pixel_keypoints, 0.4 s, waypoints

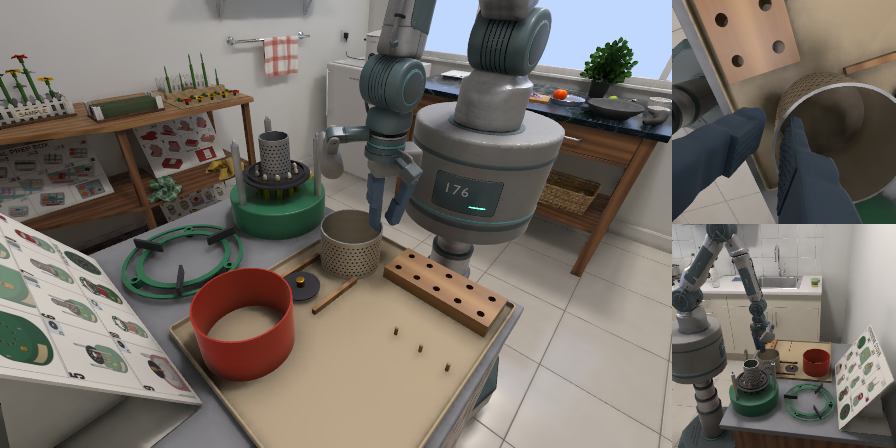R 80 -6 649, -2 83 56, -98 10 -18, 17. Base. Camera 454, 2 -83 -56

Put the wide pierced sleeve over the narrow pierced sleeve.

R547426525550507522531510523 B500500500
